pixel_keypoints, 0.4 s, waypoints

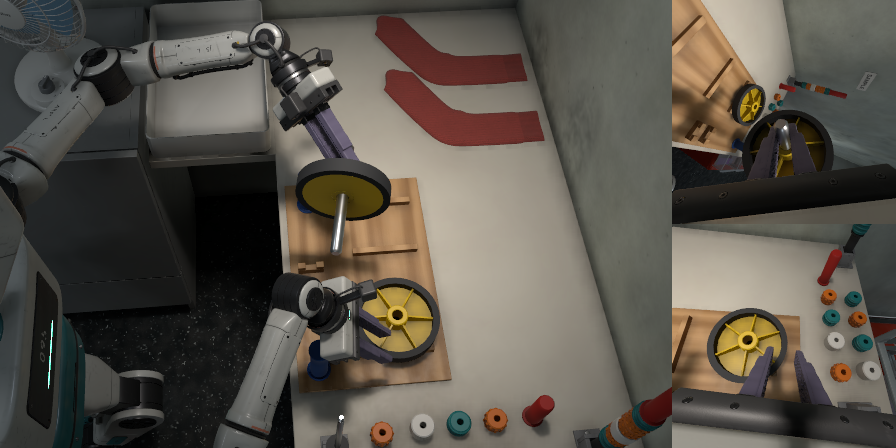R 81 211 1266, 53 41 74, 0 87 -48, 36. L 24 -94 1248, 53 85 1, 57 -34 -75, 18. Base. Camera 1303, 3 -48 -87

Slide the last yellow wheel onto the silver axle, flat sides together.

R522658525556666523557711523 L476328501516413505510421494 B500500500
